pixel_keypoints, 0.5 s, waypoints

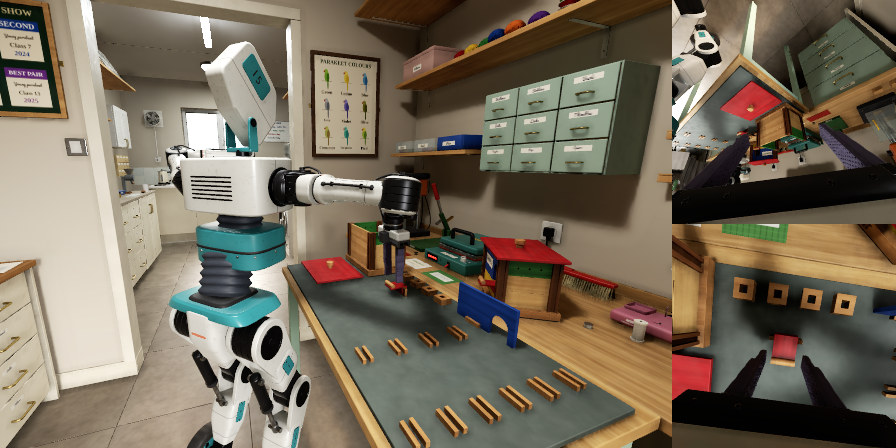R 197 175 1030, 5 97 22, 34 19 -92, 64. L -236 -140 1424, 71 70 -4, 24 -19 95, 128. Base. Camera 1240, 0 -98 -20

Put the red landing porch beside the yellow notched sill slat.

R555542510550585509562599509 L432428500 B500500500
